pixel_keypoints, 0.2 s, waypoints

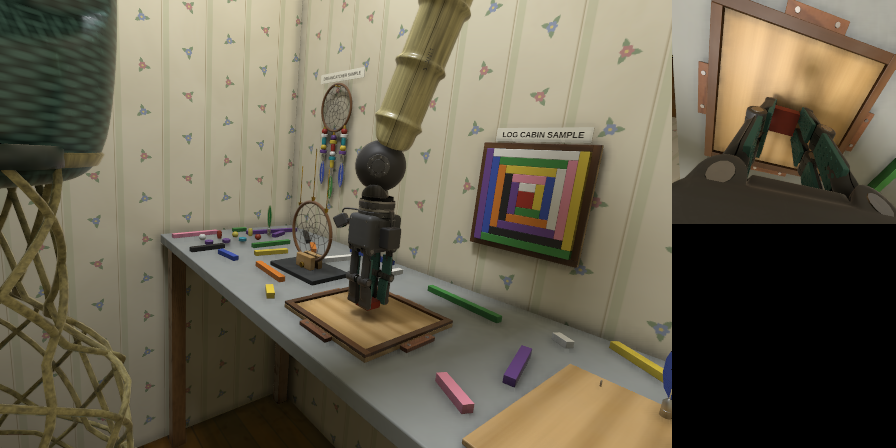R 60 127 663, -7 98 17, 77 -5 63, 32. Camera 289, 8 -98 -18

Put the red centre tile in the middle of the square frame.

R537512505523610509539604500
